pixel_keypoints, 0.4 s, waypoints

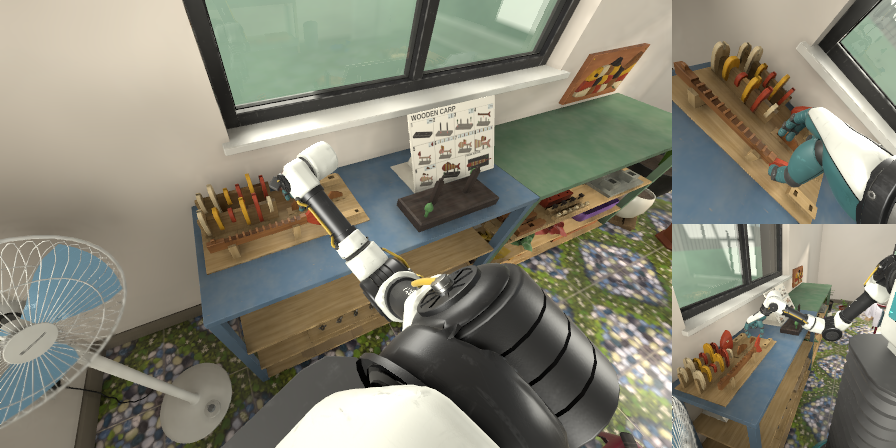R -120 -67 785, -2 66 75, -61 -60 51, 48, tips 15 15 125, 24 78 126, 6 78 125, -10 40 66, -22 39 60. Base. Head -43 49. Camera 740, 0 -65 -76

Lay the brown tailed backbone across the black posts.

R431427516441482516436465513t500509499i500494499m500495499r500500499l501500499 B500500500
